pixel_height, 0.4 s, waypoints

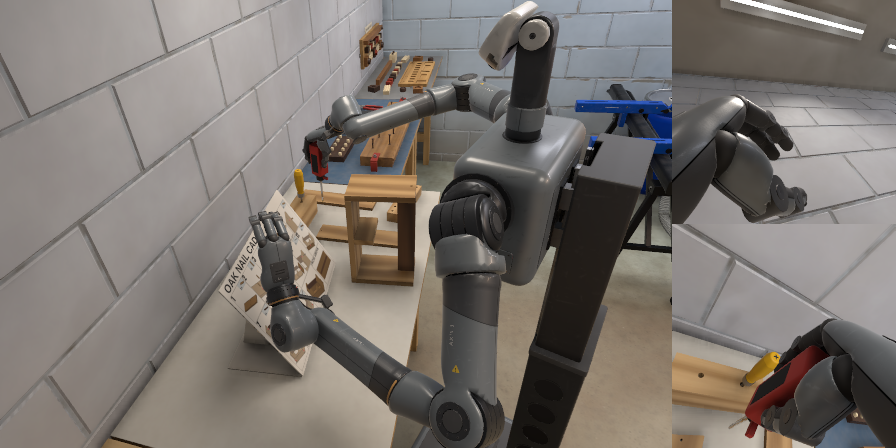R -112 636 1289, -7 99 7, -76 -10 64, 35, tips 18 20 123, 26 72 124, 6 72 124, -14 67 121. L -188 534 775, -39 -8 92, -11 99 4, 41, tips 17 -18 123, 26 -76 125, 6 -76 124, -15 -77 121. Base. Camera 892, -5 57 82, 100 8 0

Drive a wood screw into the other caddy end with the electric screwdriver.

R360152255498550499485t506551475i497470489m500482494r501495498 L268228359500500500501t500500500i500500500m500500500r500500500
